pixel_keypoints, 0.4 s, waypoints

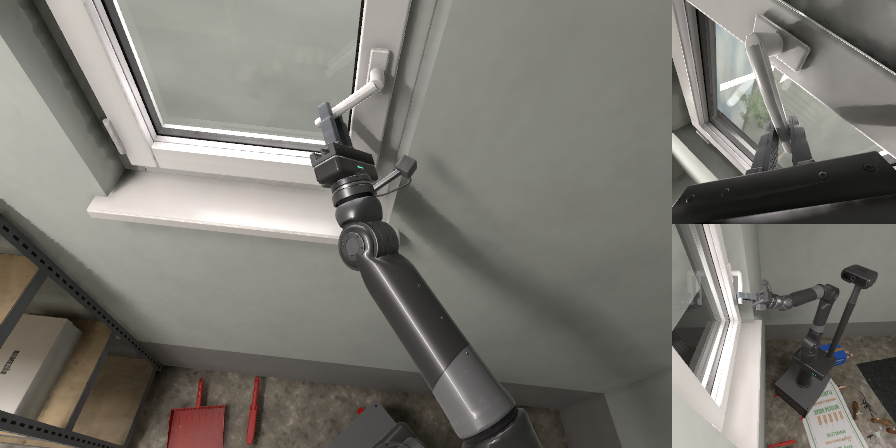R -9 -179 590, -26 -94 20, 59 1 81, 17. Camera 1943, 6 -60 -79

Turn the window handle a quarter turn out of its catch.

R492418475479302463485310446
